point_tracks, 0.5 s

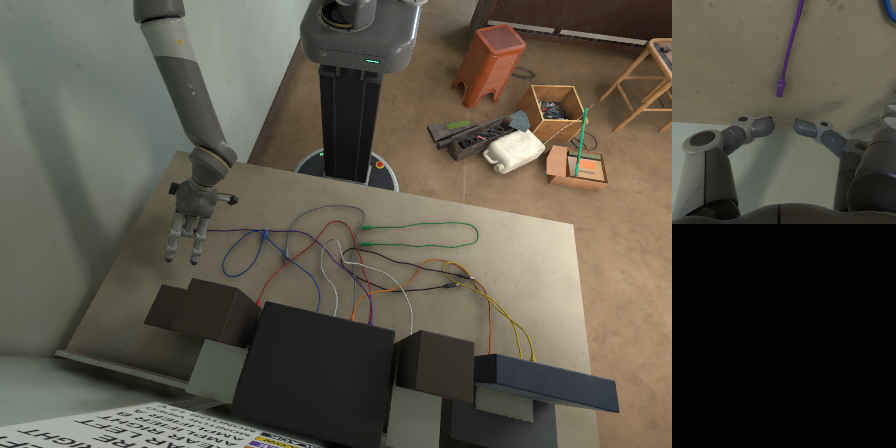R -432 -5 889, -55 53 65, 16 83 -54, 22, tips 0 -24 158, 30 125 156, 0 22 160, -30 124 157. Base. Camera 863, 0 -43 -90
0: (195.2, 196.8, 0.811)
1: (185.2, 215.2, 0.900)
2: (183.8, 227.3, 0.878)
3: (0.000, -0.024, 0.158)
4: (0.030, 0.125, 0.156)
5: (0.000, 0.022, 0.160)
6: (-0.030, 0.124, 0.157)
base: (0.000, 0.000, 0.000)

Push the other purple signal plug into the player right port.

0: (200.5, 204.3, 0.833)
1: (190.7, 219.9, 0.925)
2: (188.3, 231.8, 0.902)
5: (0.000, 0.021, 0.160)
6: (-0.030, 0.124, 0.156)
